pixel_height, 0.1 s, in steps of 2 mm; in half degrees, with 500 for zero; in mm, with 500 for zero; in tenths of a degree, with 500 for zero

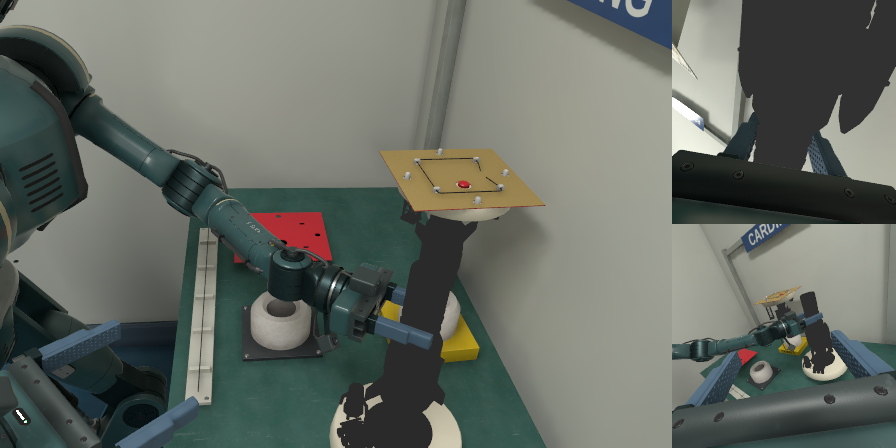R -145 411 378, 65 7 75, 75 10 -66, 110. L 162 516 582, 91 1 -41, 41 0 91, 54. Base. Camera 1505, 4 54 84, 100 -7 0

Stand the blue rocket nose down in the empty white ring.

R142370547 L429323495500500500490 B500504500
